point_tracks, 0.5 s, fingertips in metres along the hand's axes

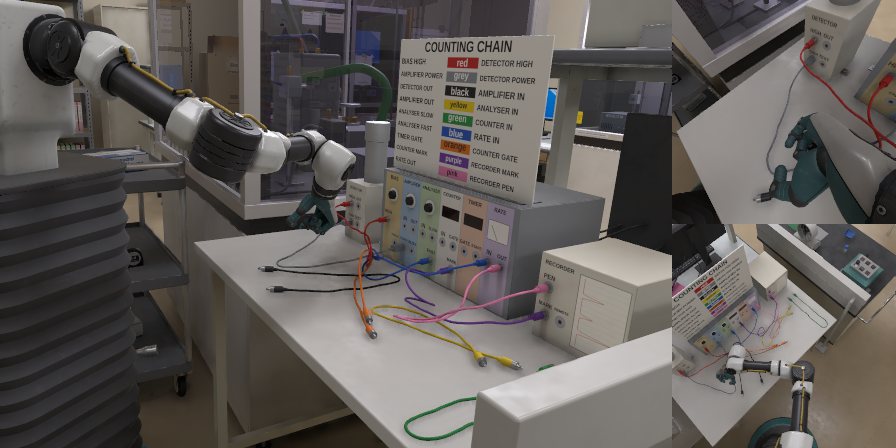R -95 11 1330, -68 69 25, 46 13 88, 16, tips 17 26 106, 17 69 108, 6 44 74, -10 41 66, -21 39 59. Base. Camera 1266, 3 -96 -27
0: (329.1, 191.6, 1.300)
1: (290.3, 226.9, 1.315)
2: (298.3, 228.8, 1.346)
3 thumb: (0.017, 0.026, 0.106)
4 index: (0.017, 0.069, 0.108)
5 middle: (0.006, 0.044, 0.074)
6 ring: (-0.010, 0.041, 0.066)
7 little: (-0.021, 0.039, 0.059)
base: (0.000, 0.000, 0.000)

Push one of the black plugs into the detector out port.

0: (312.8, 210.8, 1.264)
1: (279.7, 253.4, 1.275)
2: (283.6, 249.9, 1.310)
3 thumb: (0.017, 0.025, 0.106)
6 ring: (-0.010, 0.041, 0.067)
